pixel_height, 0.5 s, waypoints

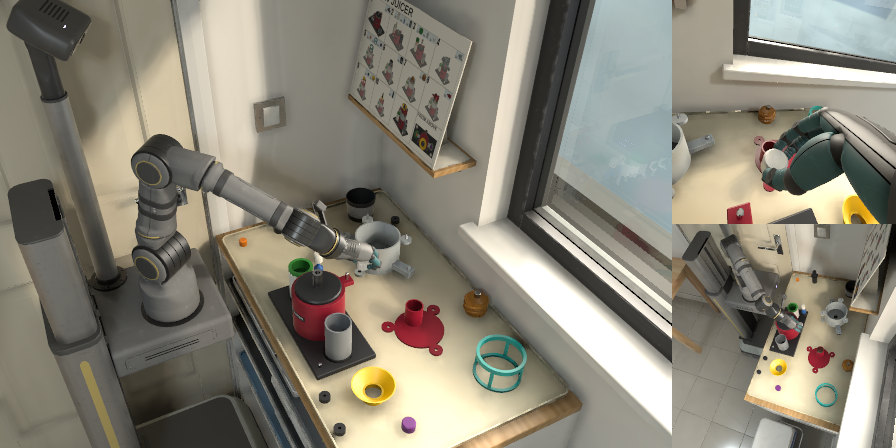R 55 968 1090, 12 87 49, 97 1 -25, 22, tips 13 22 104, 18 57 105, 3 57 105. Base. Camera 1177, 0 62 78, 100 0 0

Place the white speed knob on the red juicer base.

R333300204498511502485t501511497i500492498m500497499 B500500500
